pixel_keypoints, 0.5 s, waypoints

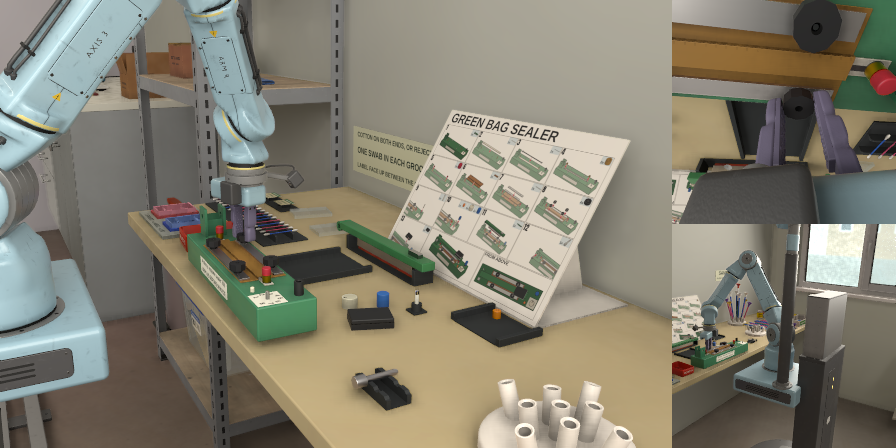R -150 16 1147, -1 96 28, -70 -20 68, 23. Base. Camera 417, 0 -96 -28

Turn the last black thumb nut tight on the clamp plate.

R407409498410515503408510493 B500499500
